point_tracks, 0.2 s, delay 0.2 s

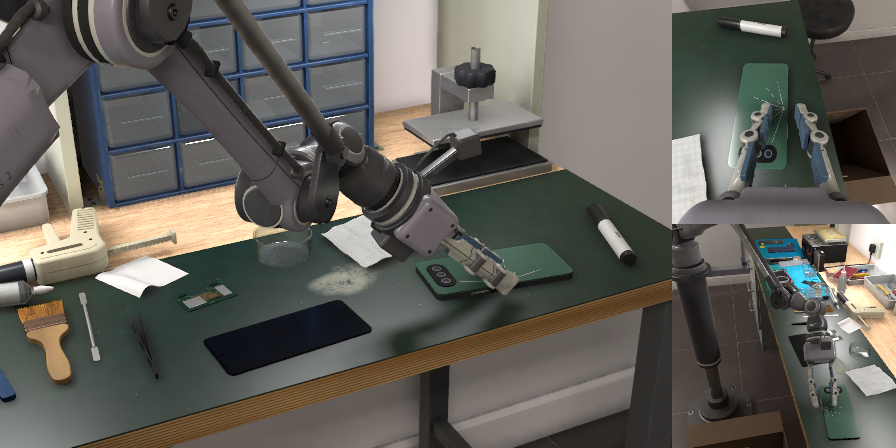R 166 47 1076, 71 48 50, 29 45 -84, 32. Camera 549, -2 -90 -44
0: (414.7, 212.2, 1.015)
1: (480.8, 255.8, 1.098)
2: (501.4, 279.7, 1.054)

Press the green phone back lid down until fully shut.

0: (413.6, 202.2, 1.011)
1: (479.8, 248.5, 1.092)
2: (500.2, 271.7, 1.048)
